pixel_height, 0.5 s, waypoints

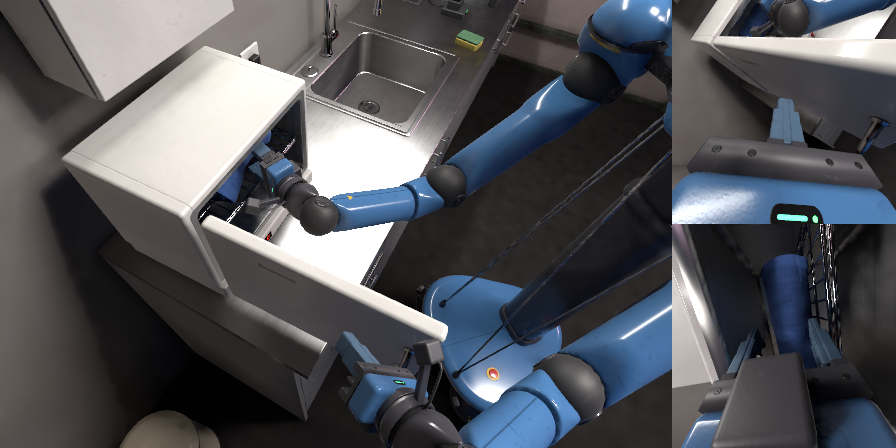R -160 604 584, -66 6 75, 6 100 -3, 68. L 34 552 163, -44 49 76, 78 62 6, 0. Camera 853, 3 83 56, 100 -3 0

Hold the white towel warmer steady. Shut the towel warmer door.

R278158266512489487500 L346344301
